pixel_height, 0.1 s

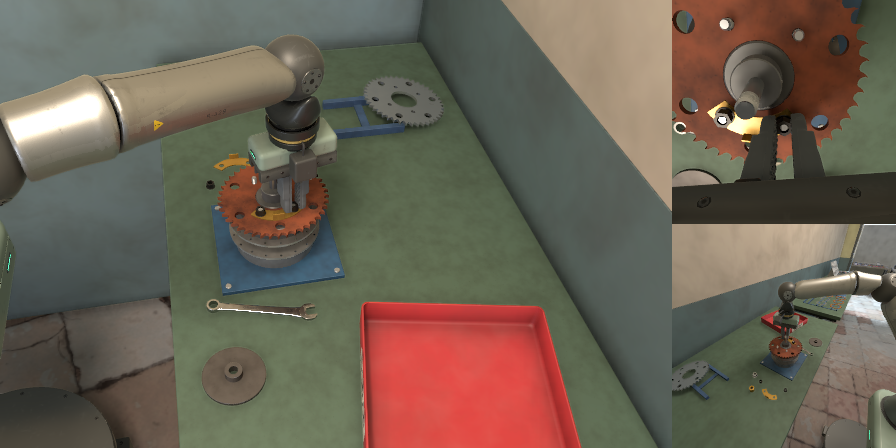R -33 655 664, 0 100 0, 90 0 44, 11. Camera 777, 3 73 69, 100 -4 0

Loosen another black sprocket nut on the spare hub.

R292200122500448500489
